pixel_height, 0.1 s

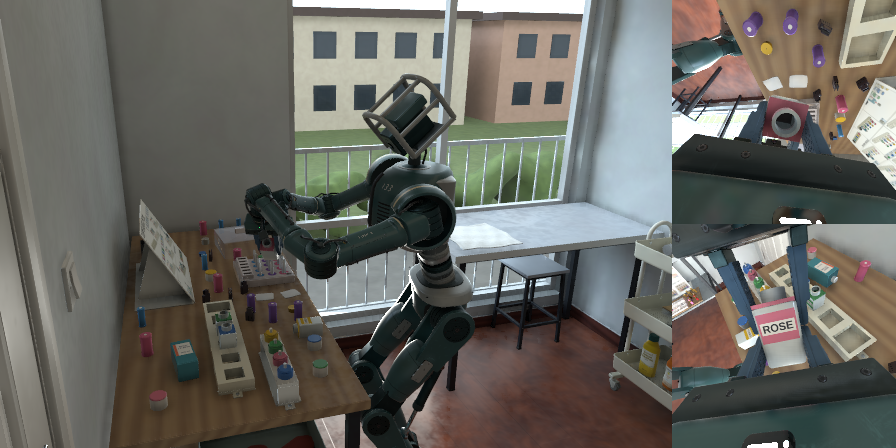R -201 637 1628, -9 57 -82, -99 0 11, 45. L -203 616 1606, 6 90 43, -99 1 12, 45. Base. Camera 853, 0 32 95, 100 -1 0

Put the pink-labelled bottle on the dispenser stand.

R270249217500500500517 L268245237500500500485 B500500500
